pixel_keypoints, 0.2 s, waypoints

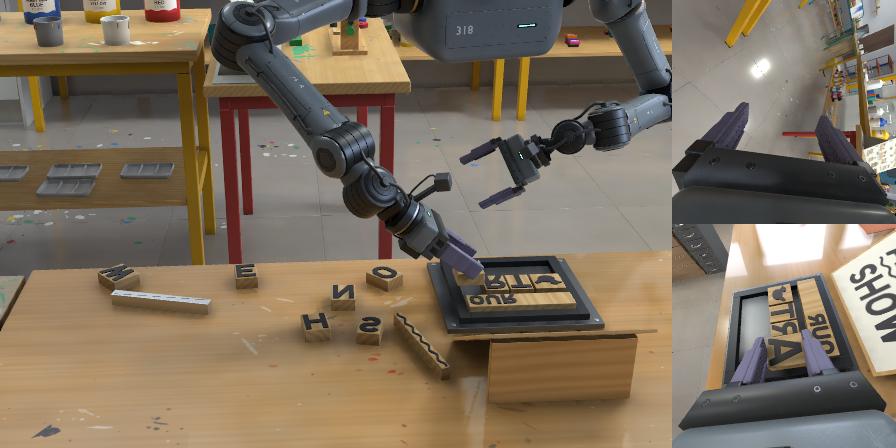R 219 61 1537, 79 54 29, 6 41 -91, 49. L 291 -89 1945, -86 42 28, -34 -89 29, 94. Base. Camera 760, -1 -91 -41

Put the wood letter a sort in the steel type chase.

R577508505629554501635578507 L690397500 B500500500
